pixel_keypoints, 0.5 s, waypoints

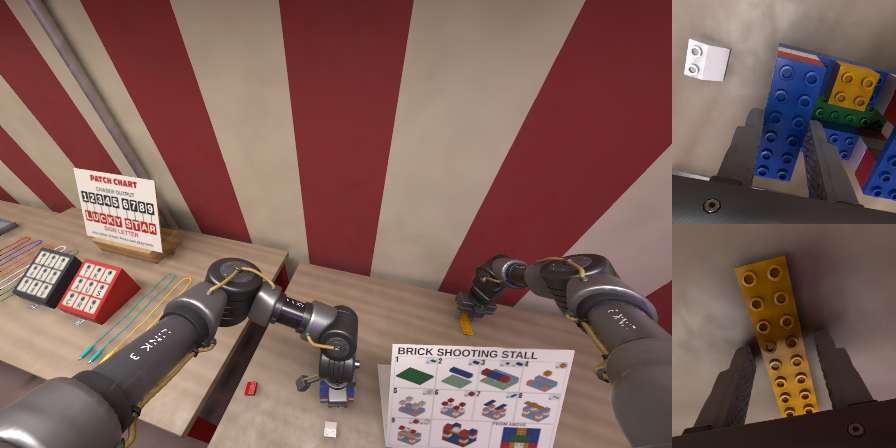R 485 349 844, 0 76 65, 98 12 -13, 46. L 4 457 621, 0 76 65, -3 -65 76, 31. Base. Head -6 40. Camera 825, 0 -76 -64

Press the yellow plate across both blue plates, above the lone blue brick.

R640611501624635497630637504 L500722500500723509501766491 B500500500
